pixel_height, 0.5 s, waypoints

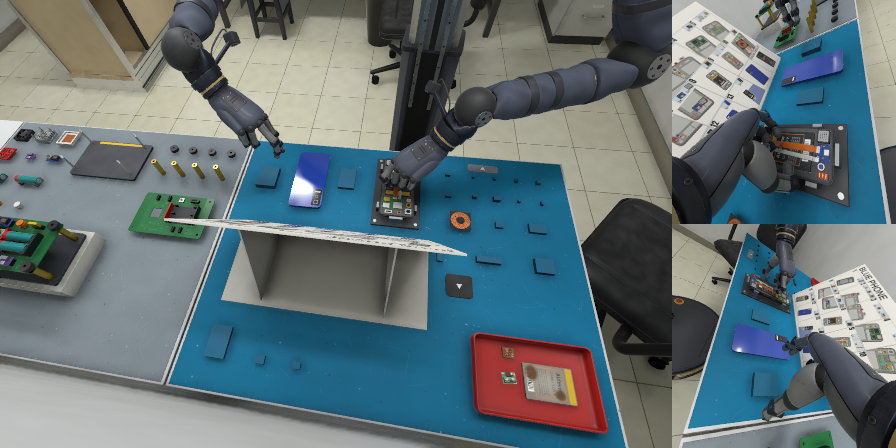R -203 536 525, 1 100 0, 84 -1 -54, 94, tips 15 -8 124, 24 101 126, 6 102 125, -10 40 66, -21 39 60. L 121 615 461, -7 100 6, 90 4 43, 26, tips 17 -18 107, 17 -75 108, 6 -44 74, -10 -40 66, -21 -39 59. Base. Camera 649, -5 87 49, 100 5 0

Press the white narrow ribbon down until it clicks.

R259141113500500500501t500499500i500500500r500500500l500500500 L401179036501459498500t500500499i500500499m500500500r500500500l501500500 B500500500
